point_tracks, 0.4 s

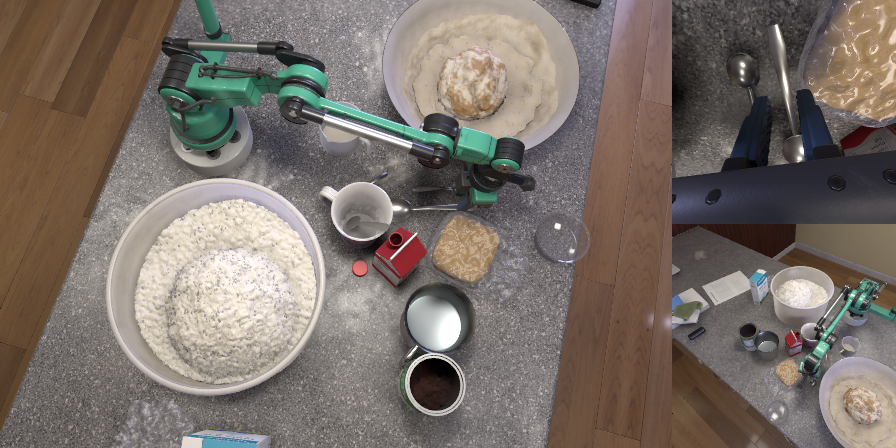R 216 -45 952, -13 29 95, 4 96 -29, 20. Camera 959, 0 -29 -96
0: (489.9, 170.1, 0.838)
1: (460.7, 186.0, 0.958)
2: (463.2, 207.9, 0.946)

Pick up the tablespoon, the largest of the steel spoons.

0: (485.0, 175.1, 0.862)
1: (457.0, 190.0, 0.981)
2: (459.6, 211.4, 0.970)
